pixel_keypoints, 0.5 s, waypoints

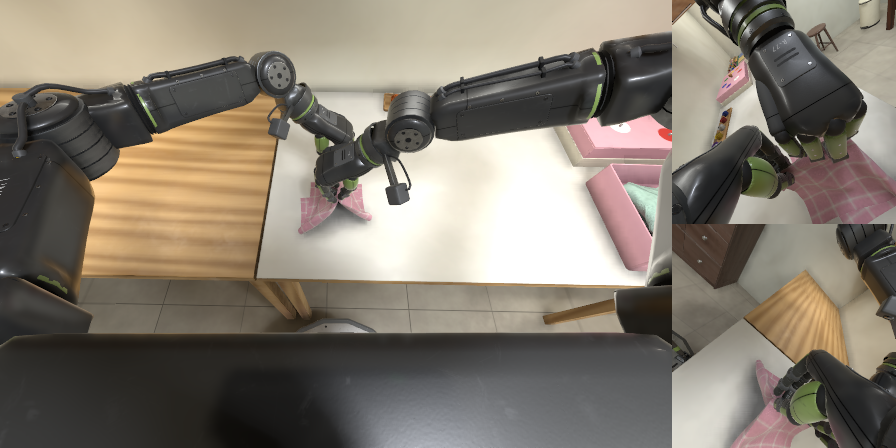R 0 -58 556, 0 37 93, -100 -1 1, 0, tips 13 37 125, 21 52 126, 3 52 126, -13 47 122, -27 49 109. L -3 -132 603, -1 51 86, -100 0 0, 0, tips 14 -38 125, 20 -51 126, 4 -48 126, -12 -47 122, -28 -49 109. Base. Head 0 62. Camera 568, 0 -47 -88

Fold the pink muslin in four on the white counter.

R499398477t503519493i499490496m501493497r500501500l500500500 L498335479t502479492i500513495m501506497r500500500l500499500 B500500500
